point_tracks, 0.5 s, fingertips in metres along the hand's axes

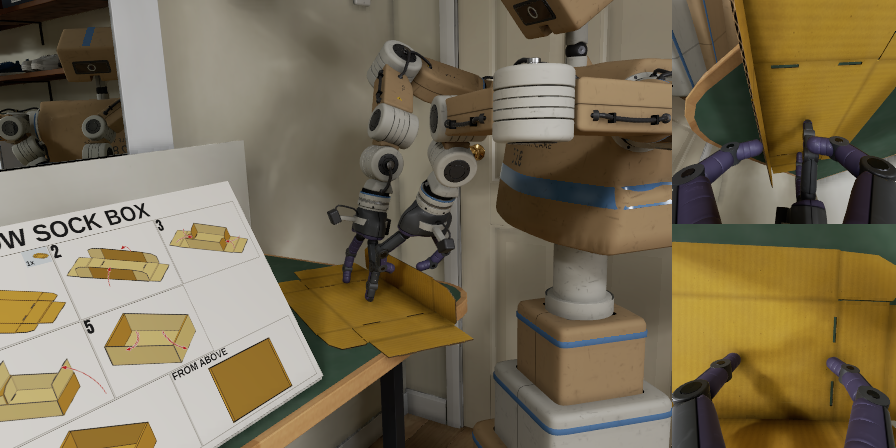R 42 115 1168, -18 98 13, -34 -18 92, 100, tips 0 -59 146, 0 58 147. L 121 84 1080, -25 78 57, -92 0 -40, 44, tips 0 32 130, 0 -29 129. Base. Camera 379, -6 -98 -21
0: (368.7, 222.2, 1.152)
1: (369.3, 292.3, 1.112)
2: (345.8, 275.0, 1.223)
3 thumb: (0.000, -0.059, 0.146)
4 index: (0.000, 0.058, 0.147)
10: (425.9, 217.3, 1.011)
11: (387.3, 271.2, 1.067)
12: (418.7, 270.1, 1.092)
13 thumb: (0.000, 0.032, 0.130)
14 index: (0.000, -0.029, 0.129)
base: (0.000, 0.000, 0.000)

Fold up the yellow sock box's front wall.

0: (368.7, 226.9, 1.156)
1: (369.8, 296.8, 1.116)
2: (346.6, 279.9, 1.225)
3 thumb: (0.000, -0.058, 0.147)
4 index: (0.000, 0.057, 0.148)
10: (415.1, 226.8, 1.007)
11: (376.9, 280.7, 1.061)
12: (407.1, 279.4, 1.087)
13 thumb: (0.000, 0.031, 0.131)
14 index: (0.000, -0.026, 0.130)
